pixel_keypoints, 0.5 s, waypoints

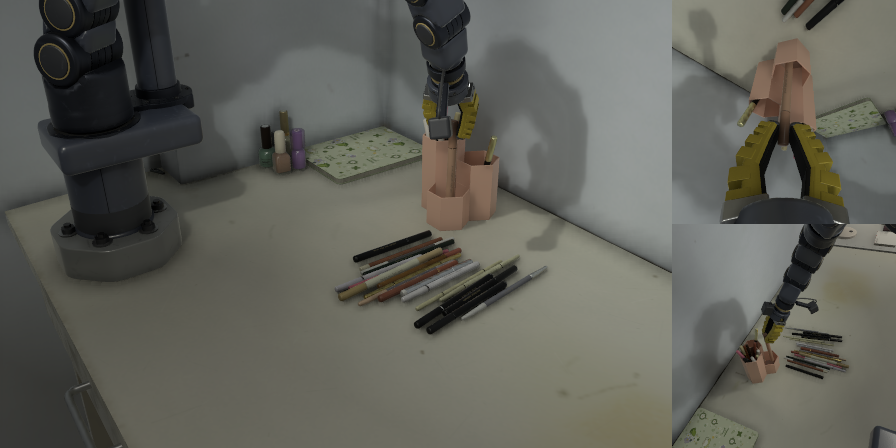R 151 -129 968, 19 56 81, -95 -11 30, 9. Camera 501, -4 -88 -47

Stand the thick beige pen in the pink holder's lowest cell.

R606269523622373517605372516
